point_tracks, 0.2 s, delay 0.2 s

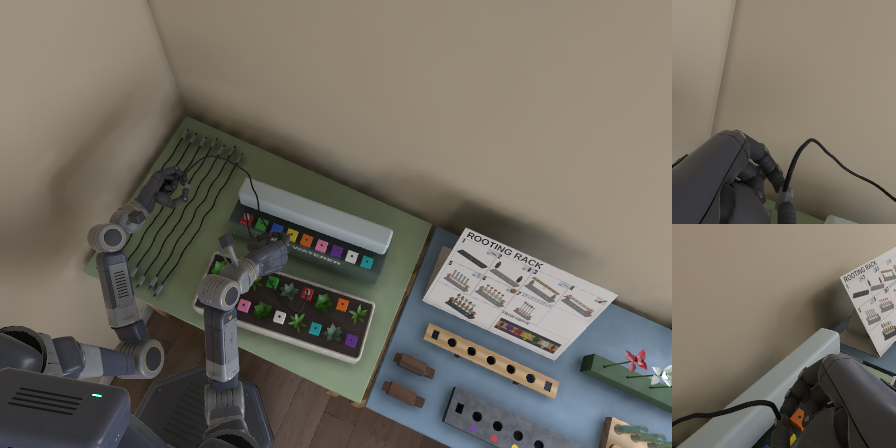R -163 25 1262, -13 -46 88, 99 -10 10, 2, tips 18 33 107, 19 56 109, 6 45 63, -10 43 56, -22 42 51. L -371 -97 1287, 77 -7 64, 15 99 -8, 3, tips 18 -34 107, 19 -57 109, 7 -45 62, -10 -43 56, -22 -42 51. Base. Camera 1477, 8 -35 -93
0: (270.3, 258.2, 1.157)
1: (264.7, 233.6, 1.261)
2: (273.7, 232.7, 1.263)
3: (0.018, 0.033, 0.107)
4: (0.019, 0.056, 0.109)
5: (0.006, 0.045, 0.063)
6: (-0.010, 0.043, 0.056)
7: (-0.022, 0.042, 0.051)
10: (140.3, 185.6, 1.210)
11: (188.9, 189.0, 1.286)
12: (187.7, 180.2, 1.287)
13: (0.018, -0.034, 0.107)
14: (0.019, -0.057, 0.109)
15: (0.007, -0.045, 0.062)
16: (-0.010, -0.043, 0.056)
17: (-0.022, -0.042, 0.051)
base: (0.000, 0.000, 0.000)

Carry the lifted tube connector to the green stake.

0: (260.8, 256.3, 1.227)
1: (256.7, 233.9, 1.333)
2: (264.4, 233.4, 1.335)
3: (0.019, 0.051, 0.096)
4: (0.023, 0.038, 0.096)
10: (112.2, 198.3, 1.213)
11: (160.6, 199.4, 1.297)
12: (158.5, 192.4, 1.301)
13: (0.020, -0.051, 0.096)
14: (0.022, -0.040, 0.096)
15: (0.007, -0.045, 0.063)
16: (-0.010, -0.042, 0.056)
17: (-0.021, -0.042, 0.051)
